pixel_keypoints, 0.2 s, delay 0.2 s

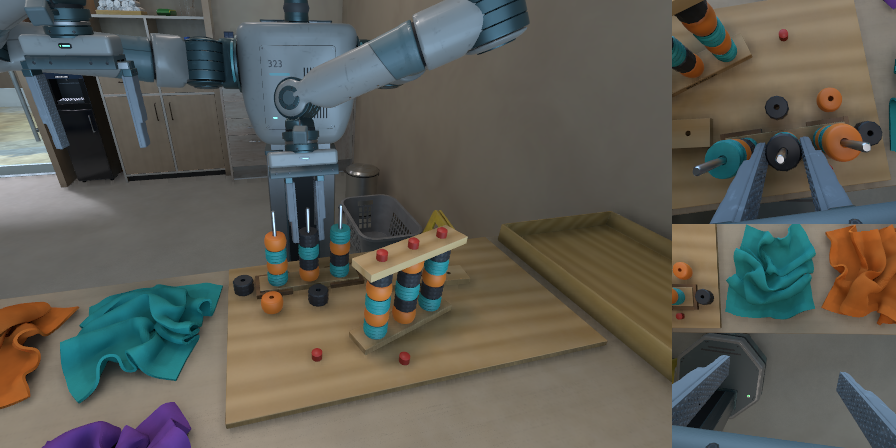R -416 -150 635, -1 87 49, -99 4 -10, 128. L -56 21 715, 5 97 23, -97 10 -22, 39. Base. Camera 495, 2 -87 -48

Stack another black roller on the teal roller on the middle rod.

R245265500311373500224375500 L467425500453517498491511503 B500500500
